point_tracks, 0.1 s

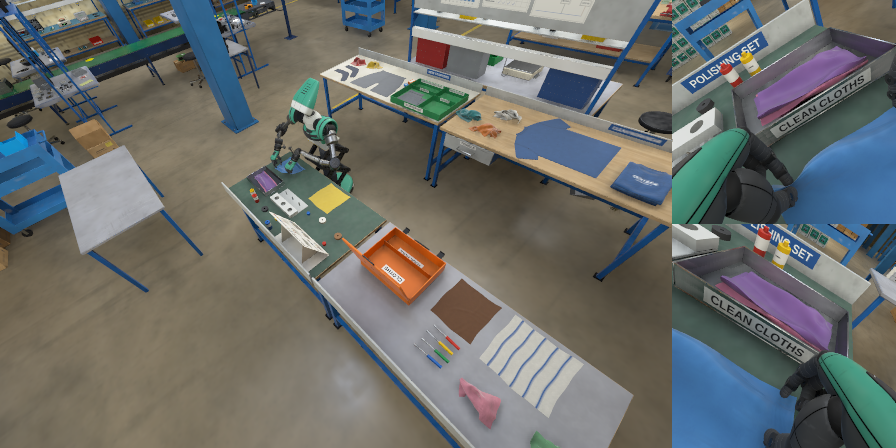R -540 -547 2626, 23 71 67, -72 59 -37, 23, tips 15 20 124, 15 73 126, 6 43 74, -10 40 66, -22 39 59. L -412 -466 2508, 0 52 86, 78 -54 33, 0, tips 15 -39 124, 16 -54 124, 6 -45 62, -10 -43 56, -22 -42 51. Base. Camera 1656, -12 -62 -78
0: (272.6, 153.5, 2.546)
1: (279.2, 163.5, 2.634)
2: (275.6, 165.9, 2.618)
3: (0.015, 0.020, 0.124)
4: (0.015, 0.073, 0.126)
5: (0.006, 0.043, 0.074)
6: (-0.010, 0.040, 0.066)
7: (-0.022, 0.039, 0.059)
10: (287.0, 161.5, 2.406)
11: (289.9, 170.4, 2.512)
12: (288.0, 171.5, 2.505)
13: (0.015, -0.039, 0.124)
14: (0.016, -0.054, 0.124)
15: (0.006, -0.045, 0.062)
16: (-0.010, -0.043, 0.056)
17: (-0.022, -0.042, 0.051)
base: (0.000, 0.000, 0.000)

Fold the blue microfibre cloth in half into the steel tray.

0: (272.9, 154.0, 2.550)
1: (279.5, 164.0, 2.638)
2: (275.9, 166.3, 2.622)
7: (-0.021, 0.039, 0.059)
13: (0.016, -0.046, 0.121)
14: (0.018, -0.048, 0.122)
16: (-0.010, -0.043, 0.055)
